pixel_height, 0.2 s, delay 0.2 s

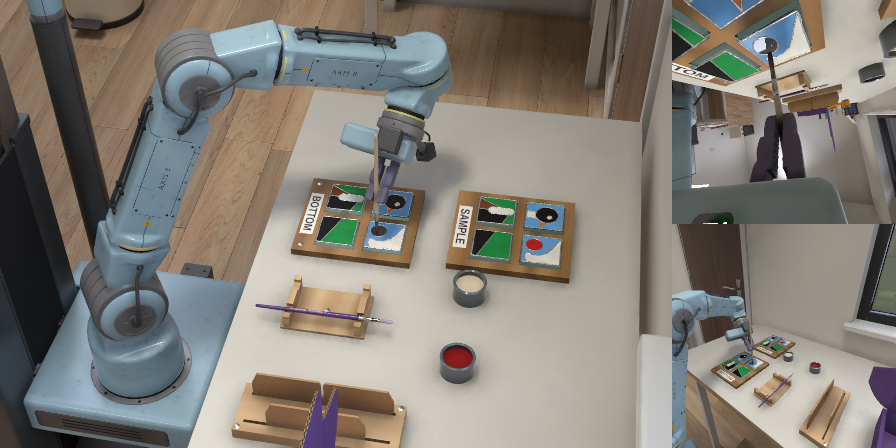R 27 1093 1187, -33 68 -65, 89 0 -45, 6. Camera 1193, -2 70 72, 100 3 0

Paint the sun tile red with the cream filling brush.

R373192099500500500494
